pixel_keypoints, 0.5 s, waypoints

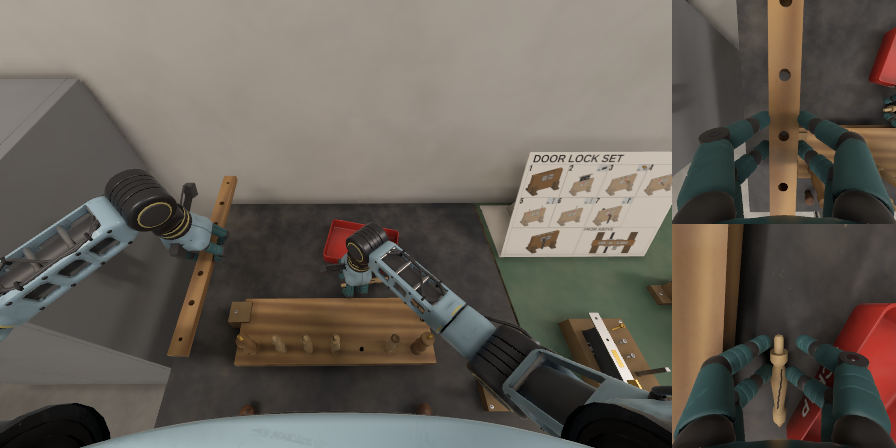R 38 156 761, -12 53 84, -20 -84 50, 25, tips 19 -21 131, 19 20 131, -19 8 127, -19 -20 131. L -270 53 599, 1 39 92, 100 -1 -1, 23, tips 19 20 131, 19 -20 130, -19 -20 130, -19 19 131. Base. Head 0 55. Camera 732, 0 -57 -82

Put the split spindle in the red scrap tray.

R523540419517586426512557434t500500500i500500500m500489494r500510497 L344504500380535500366536500t500478491i500536478m501537478r501463478 B500500500 E501499
